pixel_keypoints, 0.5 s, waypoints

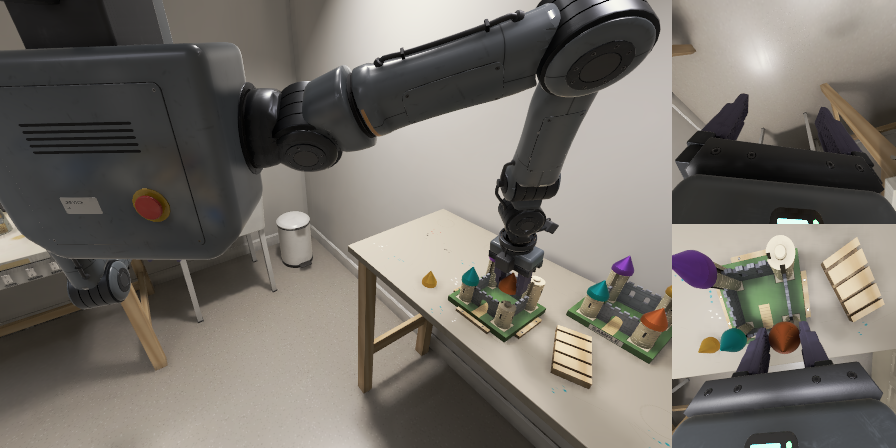R 417 140 752, 24 77 60, 53 42 -74, 42. L -597 115 1103, 3 86 51, -100 0 6, 94. Base. Camera 1515, -3 -86 -51

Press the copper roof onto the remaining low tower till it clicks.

R679556507664598502684618512 L318504500 B500500500
